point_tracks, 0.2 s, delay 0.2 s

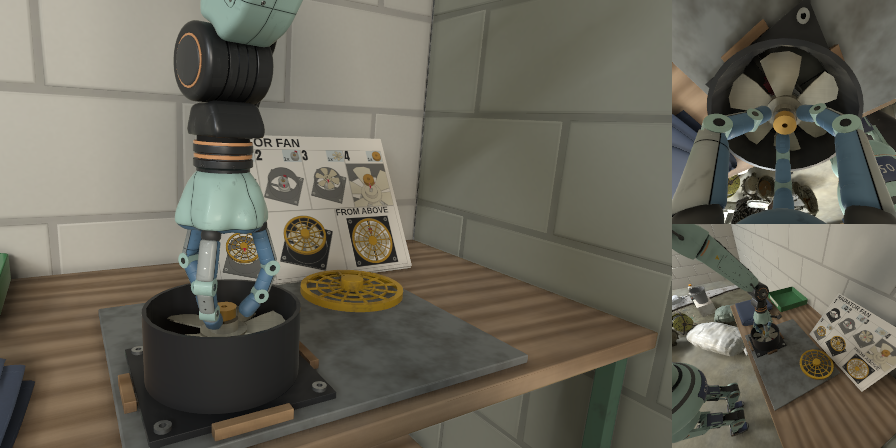R -123 90 519, -5 98 21, 82 16 -54, 34, tips 0 -25 147, 22 12 147, -22 11 147. Camera 299, 5 -98 -21
0: (222.3, 196.6, 0.493)
1: (205.4, 298.9, 0.533)
2: (239.7, 311.7, 0.504)
3: (0.000, -0.025, 0.147)
4: (0.022, 0.012, 0.147)
5: (-0.022, 0.011, 0.147)

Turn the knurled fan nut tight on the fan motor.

0: (222.4, 196.7, 0.493)
1: (198.3, 301.9, 0.524)
2: (246.4, 308.7, 0.513)
3: (0.000, -0.026, 0.146)
4: (0.023, 0.013, 0.147)
5: (-0.023, 0.013, 0.147)
